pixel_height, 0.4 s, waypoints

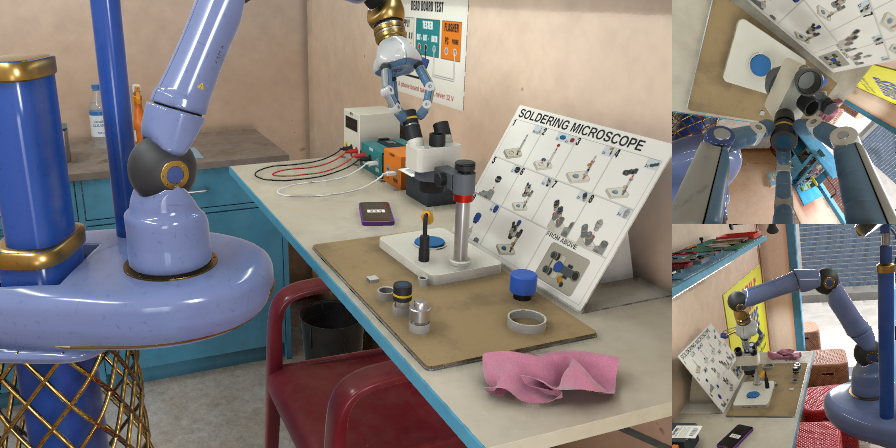R 134 233 1309, 19 87 -46, 28 -50 -82, 25, tips 0 -20 146, 18 10 146, -18 10 146. Base. Camera 507, 0 32 95, 100 1 0

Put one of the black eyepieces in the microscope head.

R408116272500500500501t500499500i501501500m499500500 B500500500
